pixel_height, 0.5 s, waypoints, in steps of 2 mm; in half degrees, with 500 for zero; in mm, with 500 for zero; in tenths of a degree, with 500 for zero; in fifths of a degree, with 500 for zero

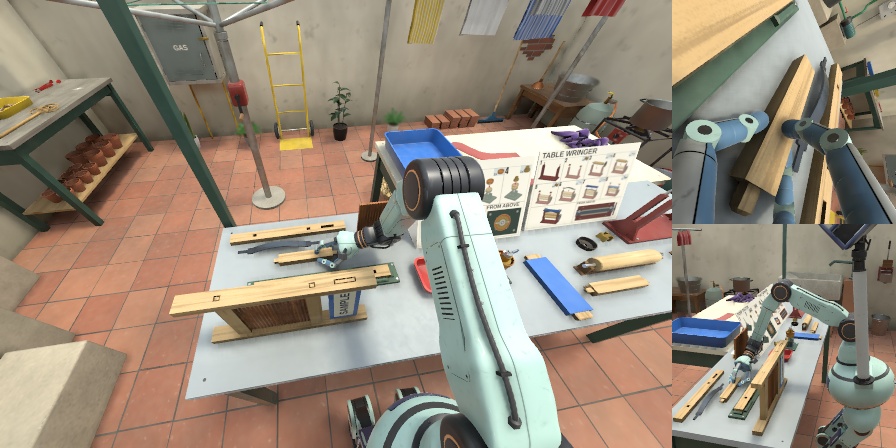R -60 676 459, -88 47 0, -24 -44 86, 21, tips 0 -26 146, 5 3 146, -21 12 146. Base. Head -9 49. Camera 1525, 0 75 66, 100 0 0

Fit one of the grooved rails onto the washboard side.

R318245445498500518482t500517492i481489485m522487488 B500500500
